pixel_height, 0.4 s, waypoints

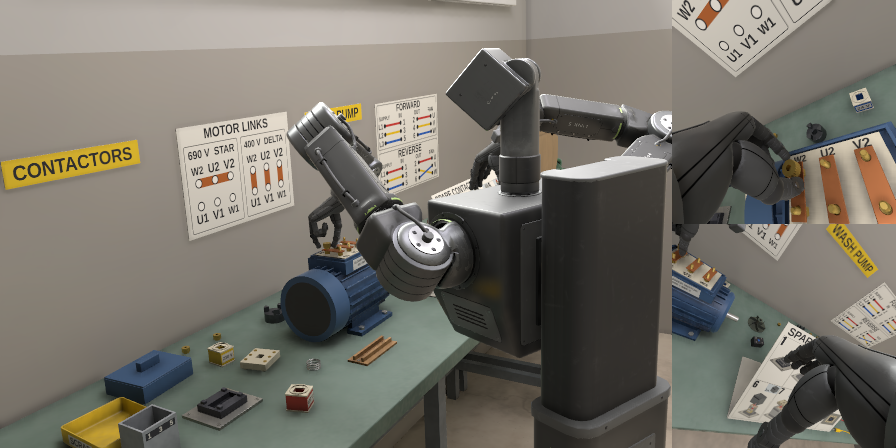R 327 298 1490, 0 100 0, -55 0 84, 81, tips 13 -10 103, 18 89 104, 3 90 105, -11 90 102, -24 88 86. L -49 400 1480, 1 100 0, 99 -1 -16, 13, tips 13 -21 105, 13 -57 106, 5 -36 62, -8 -34 55, -18 -33 48. Base. Camera 599, -2 23 97, 100 7 0

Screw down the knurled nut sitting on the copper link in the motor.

R488187302 L326241201499473501500t500500500i500500500m500499501r500500500l500500503 B500500500
